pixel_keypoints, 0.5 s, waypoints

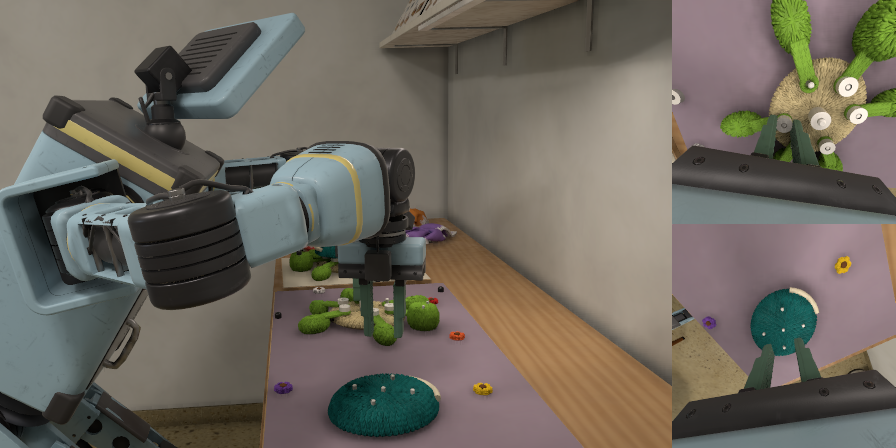R 65 140 842, 3 98 19, 97 1 -23, 30. L 48 140 1265, 3 98 19, -13 19 -97, 20. Base. Camera 440, -3 -98 -19

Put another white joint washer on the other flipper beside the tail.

R545523500 L521517500521609495523596506 B500500500
